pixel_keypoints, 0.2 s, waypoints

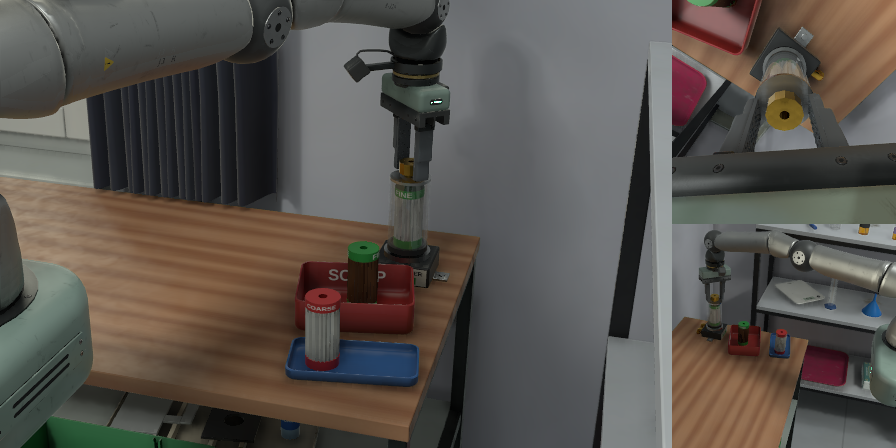R 105 -81 1378, -2 92 39, -42 -36 83, 44. Base. Camera 1336, 2 -92 -40

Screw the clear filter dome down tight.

R578286500587422501561401499 B500500500
